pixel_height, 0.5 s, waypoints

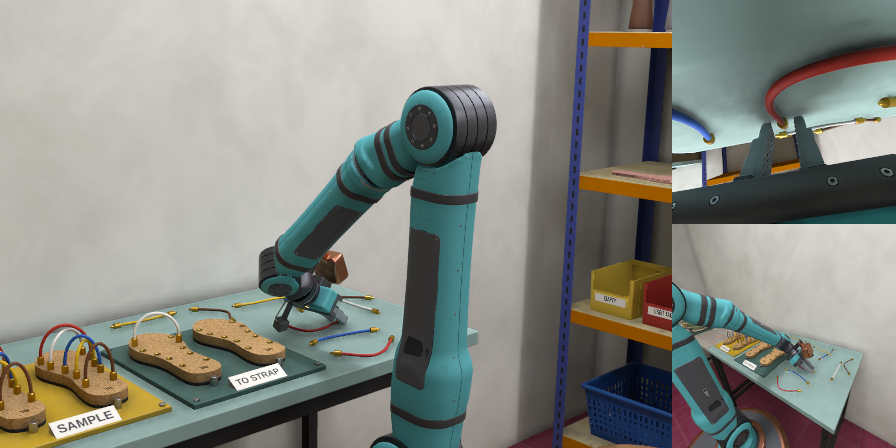R 6 609 1876, 51 62 60, -76 0 65, 24. Camera 627, 0 21 98, 100 -1 0

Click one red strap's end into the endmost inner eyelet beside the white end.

R336313024500500500476
